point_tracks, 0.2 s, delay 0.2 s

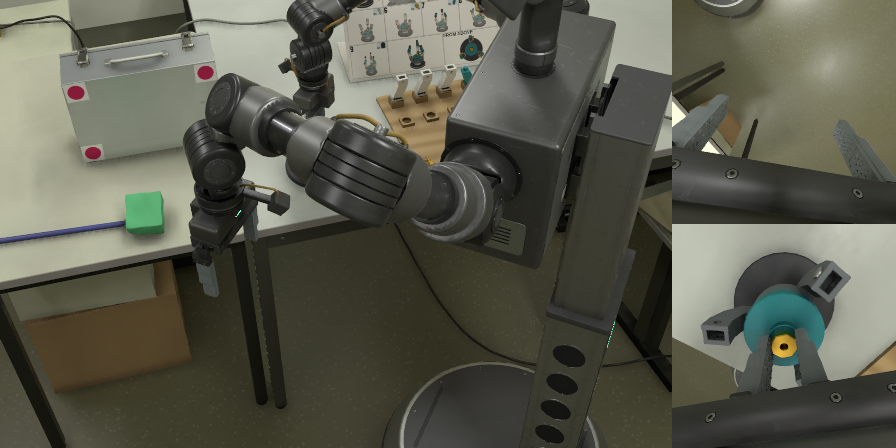R -46 -225 2140, 4 71 71, 47 -64 61, 24. L -155 53 1371, 3 70 71, -42 66 -63, 110. Base. Camera 1494, -3 -70 -71
0: (312.3, 83.6, 2.055)
1: (310.6, 131.3, 2.126)
2: (319.8, 120.3, 2.153)
10: (220.9, 200.7, 1.285)
11: (208.4, 289.6, 1.330)
12: (251.5, 229.8, 1.411)
base: (0.000, 0.000, 0.000)

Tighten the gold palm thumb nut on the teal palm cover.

0: (312.2, 84.1, 2.054)
1: (310.9, 126.8, 2.138)
2: (319.4, 125.6, 2.140)
10: (220.9, 200.9, 1.285)
11: (208.4, 289.7, 1.330)
12: (251.5, 229.9, 1.411)
